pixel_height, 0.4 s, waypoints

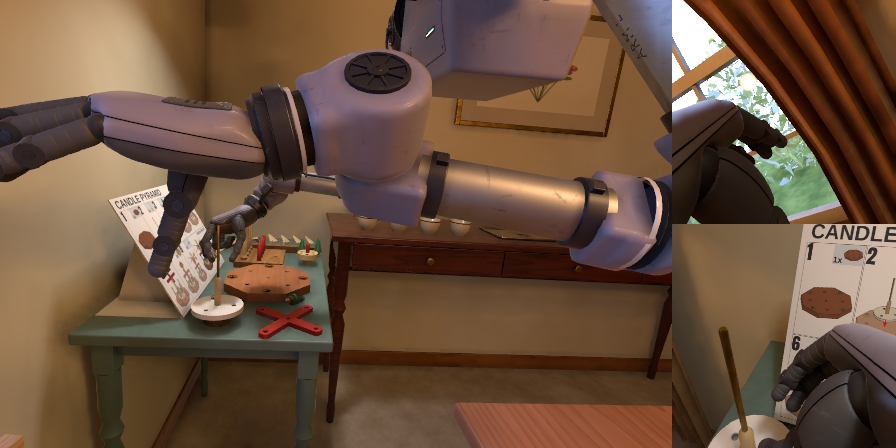R -245 263 819, 4 83 -56, -100 0 -8, 32, tips 15 24 124, 23 71 126, 5 71 125, -11 40 66, -27 37 59. L -175 64 260, -61 79 -1, 76 58 29, 96, tips 15 12 123, 26 -105 124, 5 -106 125, -16 -106 122, -40 -102 103. Base. Camera 406, 2 20 98, 100 -7 0

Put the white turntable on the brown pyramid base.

R221257140500501500501t500500500i500500500m500500501r500500501l500500499 L087220342 B500500500
